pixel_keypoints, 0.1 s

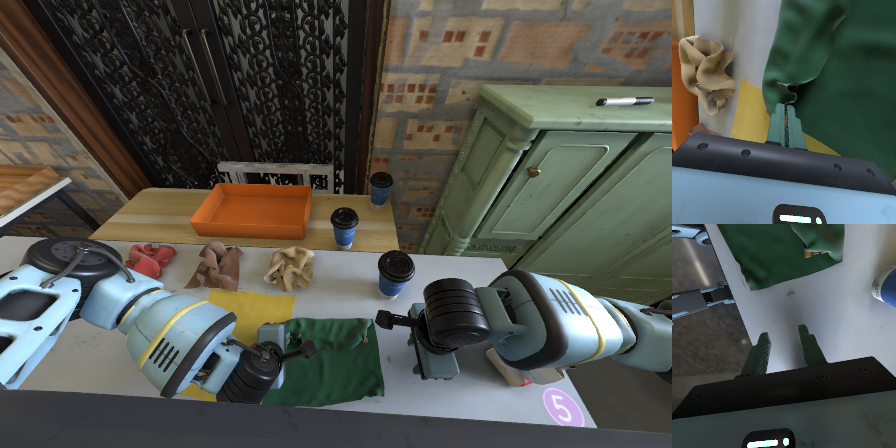R 164 269 458, 1 71 71, 1 -71 71, 40. L -127 284 556, 5 18 98, 4 98 -18, 2. Base. Head 3 45. Camera 628, 0 -71 -71

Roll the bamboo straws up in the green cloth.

L432699502448679500448661502 B500500500
